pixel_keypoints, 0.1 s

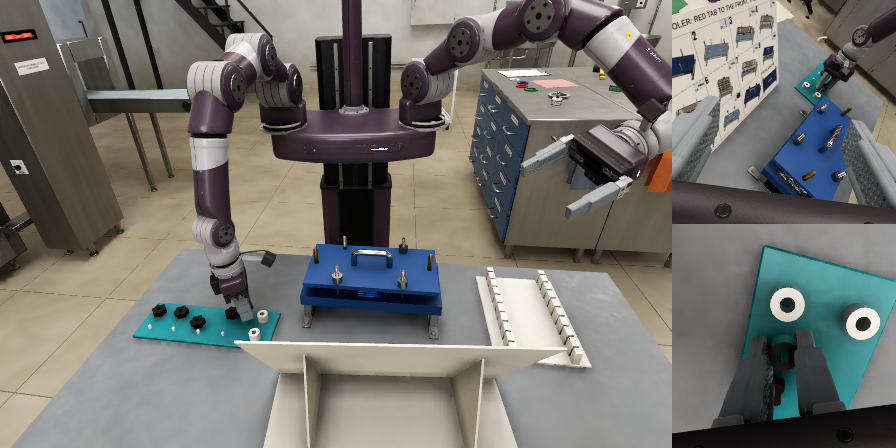R -205 198 867, 16 83 53, 27 48 -83, 21. L 340 -58 599, -87 48 6, -35 -70 62, 94. Base. Camera 651, -4 -85 -52

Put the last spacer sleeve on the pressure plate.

R392557489409613480409622500 L781388500
